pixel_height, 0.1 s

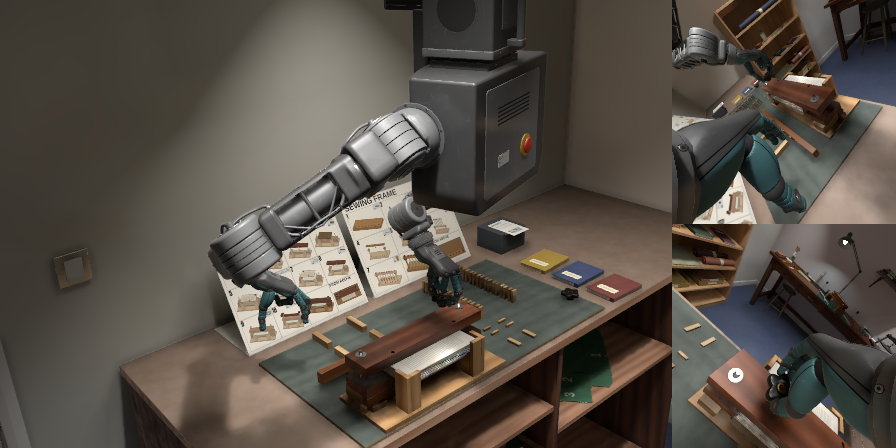R 210 866 1556, -4 100 -5, 72 -1 -70, 34, tips 15 22 124, 24 71 125, 6 71 125, -10 43 56. L -177 858 1470, 0 100 0, -95 0 -30, 87, tips 15 4 124, 23 -97 126, 6 -98 125, -10 -40 66. Base. Camera 1059, -2 39 92, 100 6 0

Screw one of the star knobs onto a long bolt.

R422304197499508502485t501520495i498488497m500489496r500499501 L283320201500500500499t500500500i500500500m500500500r500500500 B500500500
